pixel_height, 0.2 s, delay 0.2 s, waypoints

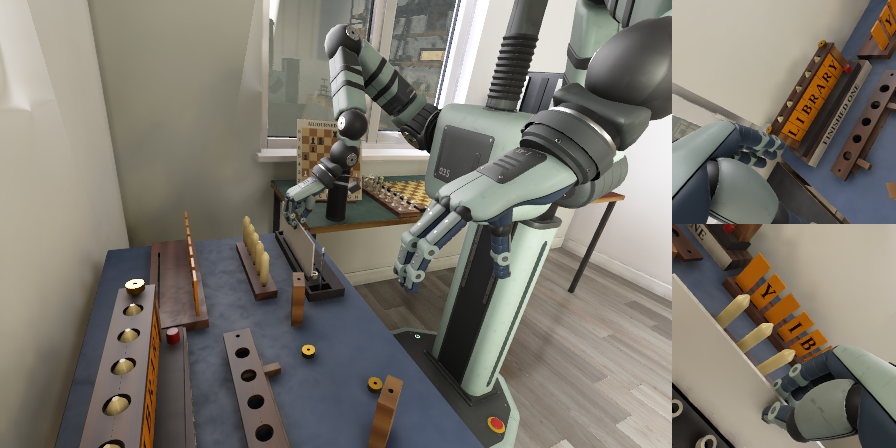R -60 346 746, -9 100 -4, -91 -10 -41, 0, tips 12 36 104, 19 46 105, 5 45 105, -9 37 46. L 125 154 265, -1 100 0, 99 1 17, 81, tips 13 10 103, 18 -89 104, 3 -89 105, -11 -90 102. Base. Camera 463, 4 41 91, 99 -10 0

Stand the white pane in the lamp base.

R296227105501500499500t506539472i496478487m498479486r500500500 L454268309 B500500500
